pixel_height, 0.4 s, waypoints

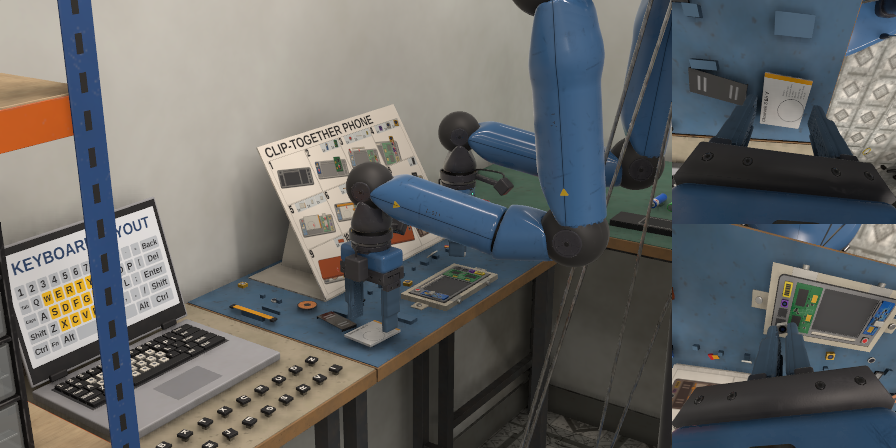R 210 651 1699, 0 100 0, -29 0 -96, 11. L 41 667 1438, 0 100 0, 72 0 -70, 65. Base. Camera 706, -1 33 94, 100 3 0

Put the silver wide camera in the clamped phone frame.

R461257034500543500497 L372315039 B500500500
